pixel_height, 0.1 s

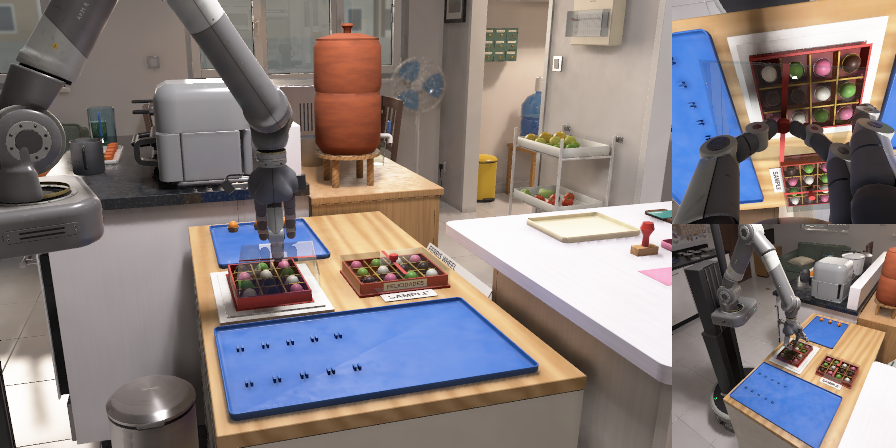R -125 414 1220, 2 100 2, -10 -2 100, 13, tips 0 -20 175, 30 101 174, 0 16 176, -30 101 174. Base. Camera 535, 0 29 96, 100 1 0

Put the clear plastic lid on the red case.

R268243118501485500487t500521491i500506496m500468483r500506496 B500500500
